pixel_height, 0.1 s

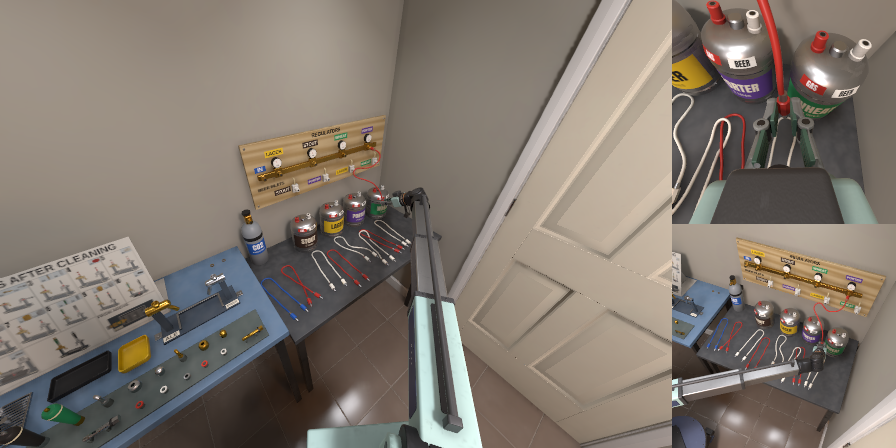R 273 689 1074, -56 53 63, 70 -10 71, 15. Head -4 38. Camera 865, 0 62 79, 100 0 0

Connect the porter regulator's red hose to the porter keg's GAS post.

R373195218504506511485 E499500
